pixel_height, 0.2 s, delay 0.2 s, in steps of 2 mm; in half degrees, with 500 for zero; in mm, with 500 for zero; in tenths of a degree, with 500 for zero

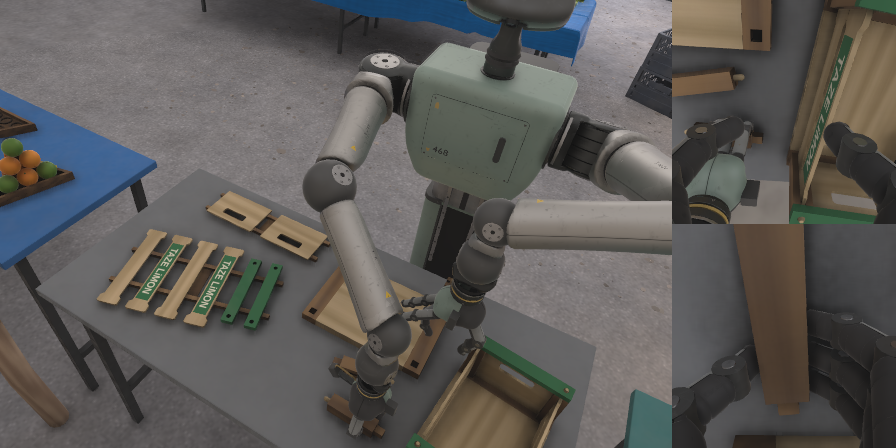R 118 1004 452, 0 100 0, 53 0 85, 24, tips 0 -22 144, 23 20 146, 0 20 146, -23 20 146. L 265 812 534, -3 100 1, 85 3 -52, 53, tips 0 37 145, 23 -103 129, 0 -35 147, -23 -102 129. Base. Camera 1827, 4 69 72, 100 -6 0

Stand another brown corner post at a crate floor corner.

R363418415500500500485t500525488i500485495m500485495r500485495 L445338508500500500501t500500500i500500500m500500500r500500500 B500500500
